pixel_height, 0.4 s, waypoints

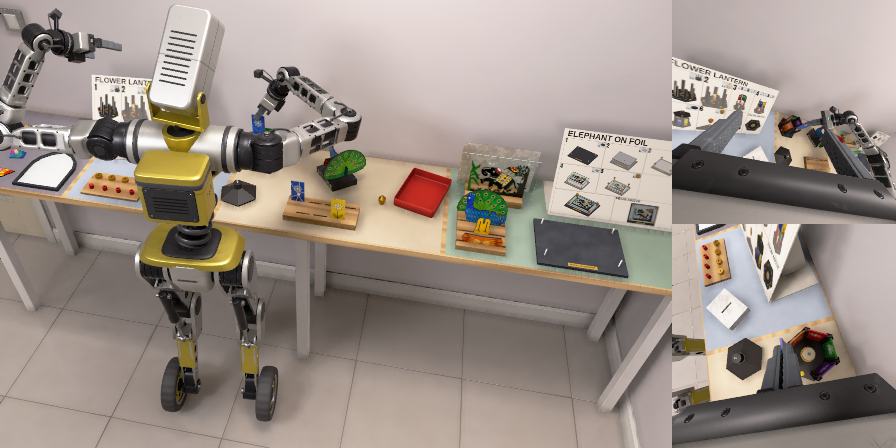R -235 1144 1743, -54 83 13, 24 0 97, 2. L -657 847 1613, 51 51 69, 85 -40 -34, 110. Base. Camera 1376, 2 69 73, 100 -3 0

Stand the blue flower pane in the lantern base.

R258127183500500500498 L103050529 B500500500
